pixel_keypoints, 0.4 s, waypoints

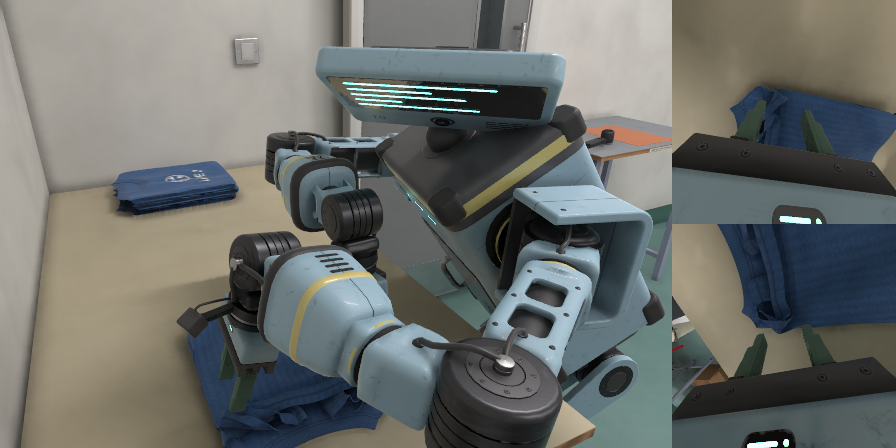R 37 185 775, 7 95 29, -43 -23 87, 50. L -144 226 691, -28 87 40, -42 -49 77, 50. Base. Camera 572, 0 -91 -41

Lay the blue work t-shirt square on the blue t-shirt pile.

R498488539514606531495587530 L391529572377631542387663535 B500500500
